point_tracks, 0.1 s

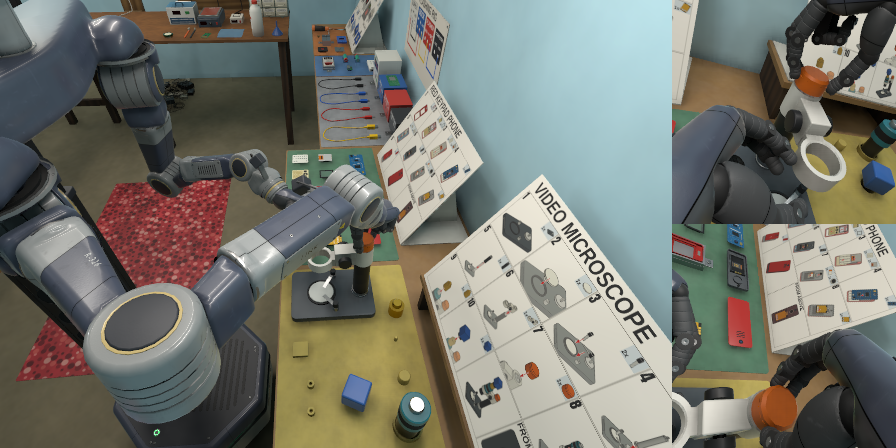R 58 30 736, -1 71 71, 45 -63 63, 32, tips 14 21 124, 24 69 126, 6 68 125, -10 42 57, -21 40 51. L -59 44 798, 14 96 -25, -99 12 -12, 30, tips 15 -24 124, 24 -70 126, 6 -69 125, -10 -40 66, -22 -39 60. Base. Camera 739, 1 -71 -71
0: (368.0, 192.2, 0.651)
1: (358.5, 246.7, 0.719)
2: (368.8, 229.6, 0.752)
3: (0.014, 0.021, 0.124)
4: (0.024, 0.069, 0.126)
5: (0.006, 0.068, 0.125)
6: (-0.010, 0.042, 0.057)
7: (-0.021, 0.040, 0.051)
10: (301.3, 191.7, 0.828)
11: (296.6, 244.8, 0.795)
12: (319.3, 242.0, 0.801)
13: (0.015, -0.024, 0.124)
14: (0.024, -0.070, 0.126)
15: (0.006, -0.069, 0.125)
16: (-0.010, -0.040, 0.066)
17: (-0.022, -0.039, 0.060)
base: (0.000, 0.000, 0.000)

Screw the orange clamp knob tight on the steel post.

0: (367.6, 191.8, 0.650)
1: (357.1, 242.5, 0.726)
2: (369.2, 232.8, 0.745)
3: (0.018, 0.040, 0.119)
4: (0.022, 0.057, 0.123)
5: (0.005, 0.059, 0.122)
6: (-0.010, 0.043, 0.056)
7: (-0.021, 0.041, 0.051)
10: (301.2, 191.7, 0.828)
11: (296.4, 244.8, 0.795)
12: (319.3, 241.9, 0.801)
16: (-0.010, -0.041, 0.066)
17: (-0.021, -0.039, 0.060)
